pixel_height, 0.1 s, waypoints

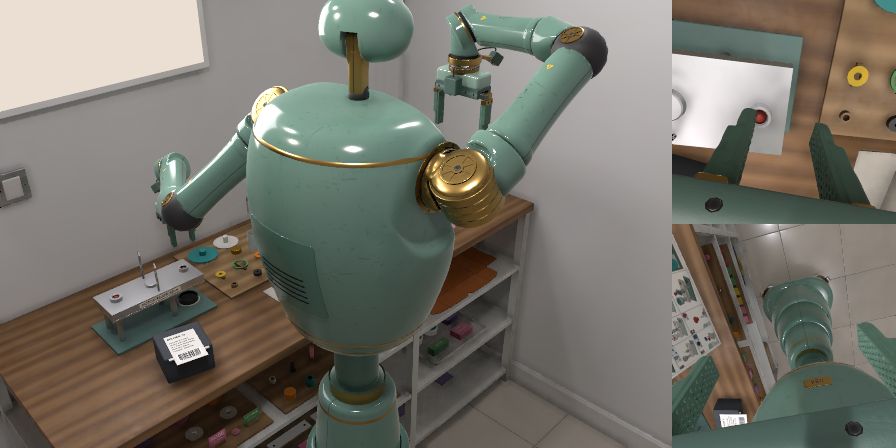R 257 532 1397, 0 100 0, 67 0 -74, 110. L -446 922 1604, -1 100 0, 81 1 59, 43. Base. Camera 1113, -1 48 87, 100 3 0

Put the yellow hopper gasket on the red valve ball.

R459123581 L190242165501502500500 B500500500
